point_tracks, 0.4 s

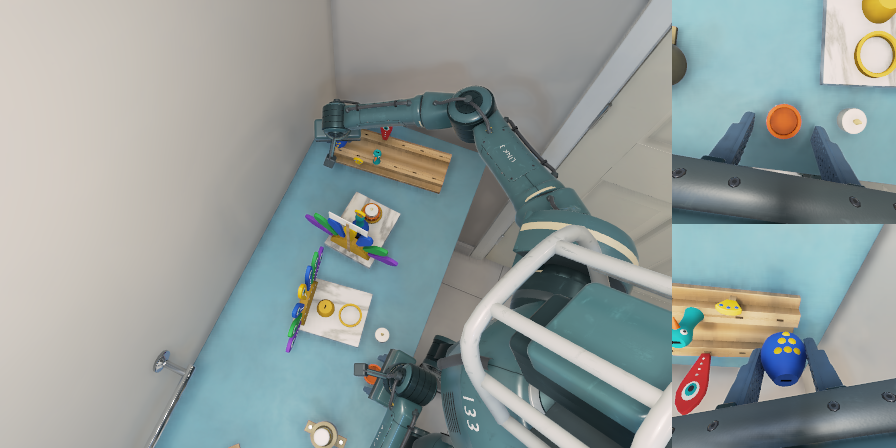R 8 -227 1249, 4 2 100, -100 2 4, 44. L 90 338 1059, -27 22 94, 46 -83 32, 64. Base. Camera 1163, -4 -37 -93
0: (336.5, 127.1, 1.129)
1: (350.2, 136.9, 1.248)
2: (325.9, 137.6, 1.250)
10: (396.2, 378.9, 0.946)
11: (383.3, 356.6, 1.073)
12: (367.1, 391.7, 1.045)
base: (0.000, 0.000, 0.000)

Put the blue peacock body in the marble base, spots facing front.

0: (341.7, 136.7, 1.049)
1: (349.0, 144.8, 1.170)
2: (327.6, 149.5, 1.167)
10: (396.3, 379.0, 0.946)
11: (383.4, 356.7, 1.072)
12: (367.1, 391.7, 1.045)
